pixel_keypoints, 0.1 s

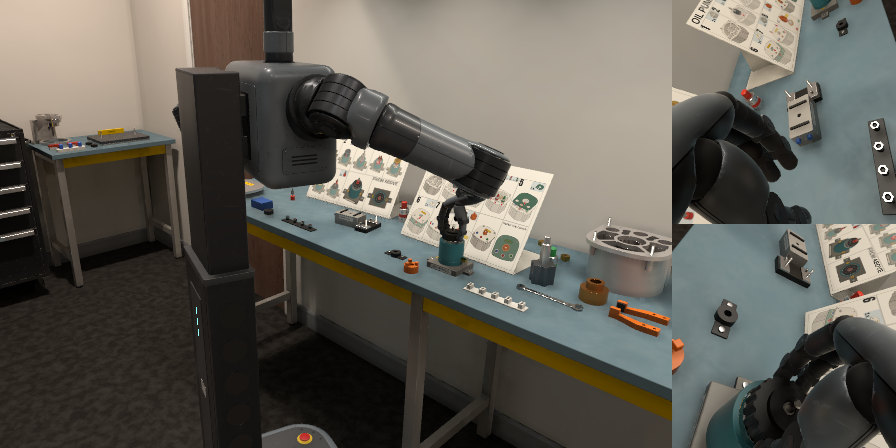R 327 25 1479, -1 94 33, -45 -30 84, 47, tips 17 15 123, 26 79 125, 6 79 124, -13 40 62. L -169 -234 1860, -1 94 33, -95 -12 30, 32, tips 16 -23 124, 26 -70 125, 6 -71 125, -13 -40 66. Base. Camera 1443, 1 -94 -34

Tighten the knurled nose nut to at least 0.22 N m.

R619451499618517502612507497t502519496i499487498m500488497r500500497 L451348500444399501460400499t500500500i500500499m500501499r500500500 B500500500
